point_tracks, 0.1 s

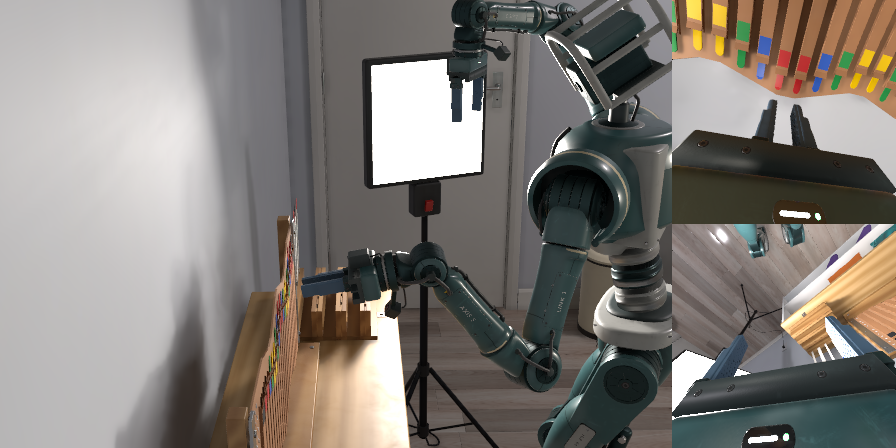R 288 -248 1862, 3 94 35, -49 32 -81, 110. L -46 108 1459, -98 19 9, -2 35 -94, 21. Base. Camera 849, -3 -94 -35
0: (467.7, 54.7, 1.820)
1: (476.7, 103.8, 1.915)
2: (455.1, 116.0, 1.809)
10: (376.6, 272.8, 1.449)
11: (307.5, 290.6, 1.440)
12: (308.6, 280.6, 1.479)
base: (0.000, 0.000, 0.000)

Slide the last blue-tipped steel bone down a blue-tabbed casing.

0: (467.5, 54.6, 1.821)
1: (476.5, 103.7, 1.915)
2: (455.0, 115.9, 1.809)
10: (377.4, 245.6, 1.471)
11: (309.4, 262.9, 1.462)
12: (310.4, 253.8, 1.501)
